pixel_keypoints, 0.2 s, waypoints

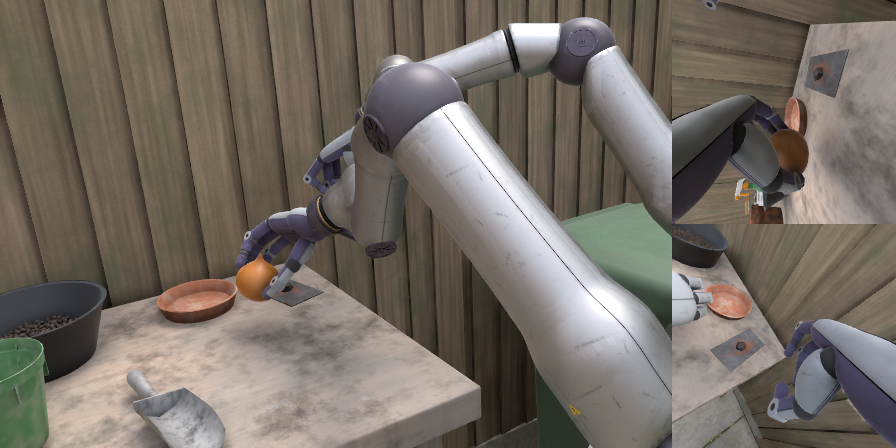R 13 -43 1112, 8 96 28, -85 -8 52, 18, tips 17 23 115, 26 80 114, 5 36 98, -11 31 88. L -124 92 963, -61 79 2, 42 35 -84, 66, tips 17 -8 137, 26 -90 138, 5 -91 138, -15 -85 134. Camera 448, -9 -95 -29

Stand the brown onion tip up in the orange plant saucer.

R501372500516466499496464501t500500500i500500500m500500500r500500500 L446492529408587544400559530t499486499i499509499m500505499r500500500
